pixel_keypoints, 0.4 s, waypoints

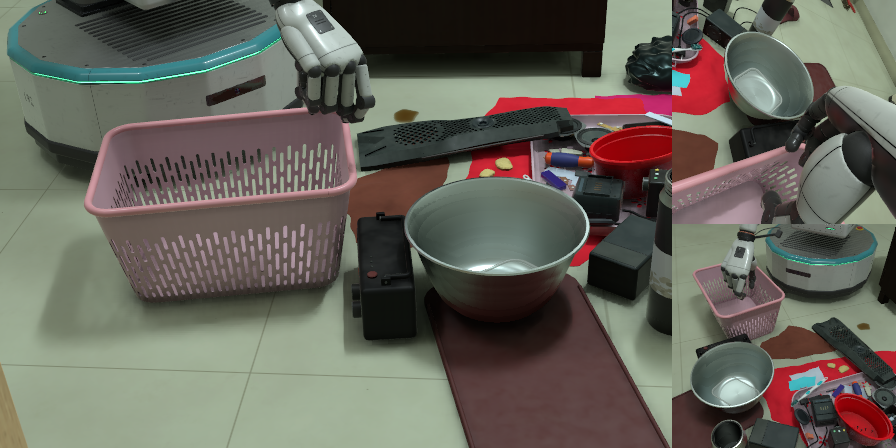R -8 -177 1647, -4 83 56, 71 42 -57, 34, tips 22 26 169, 23 100 157, 8 62 105, -14 57 94, -31 56 85. Camera 999, -7 -84 -53

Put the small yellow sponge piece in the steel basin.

R564235560548327552570338558t501509486i500498500m500500500r500500500l501500500
